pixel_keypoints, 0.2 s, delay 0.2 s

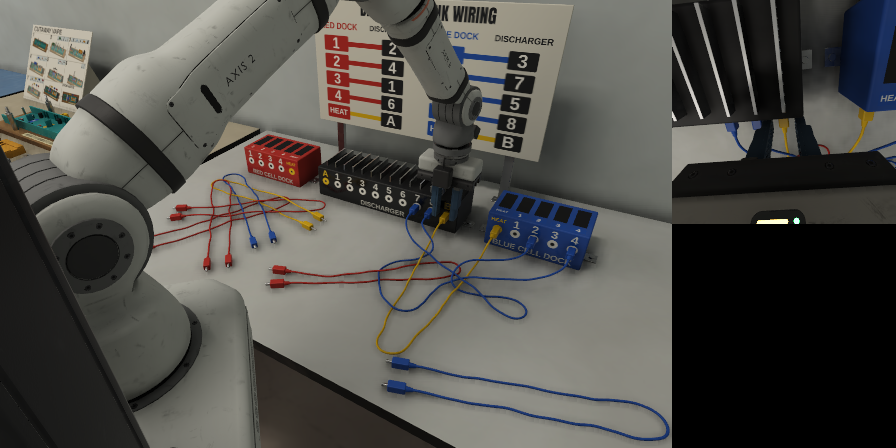R 221 -25 912, 4 83 56, 83 28 -48, 26. Base. Camera 1316, -4 -83 -56

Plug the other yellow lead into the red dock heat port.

R582378497569453500587466492 B500500500
